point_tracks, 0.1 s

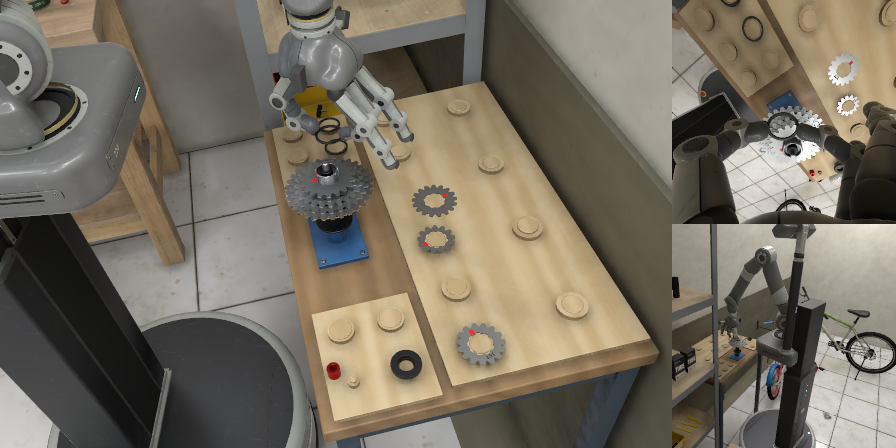R -9 -134 948, 12 67 73, 90 23 -36, 33, tips 0 -30 158, 30 108 169, 0 26 160, -30 107 169. Base. Camera 1567, -11 -68 -73
0: (318.3, 64.1, 0.860)
1: (313.4, 129.7, 0.958)
2: (345.3, 136.2, 0.939)
3: (0.000, -0.030, 0.158)
4: (0.030, 0.108, 0.169)
5: (0.000, 0.026, 0.160)
6: (-0.030, 0.107, 0.169)
base: (0.000, 0.000, 0.000)

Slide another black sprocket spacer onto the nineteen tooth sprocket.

0: (313.2, 74.1, 0.821)
1: (312.9, 142.6, 0.915)
2: (336.1, 148.6, 0.901)
3: (0.000, -0.028, 0.157)
5: (0.000, 0.021, 0.158)
6: (-0.030, 0.108, 0.169)
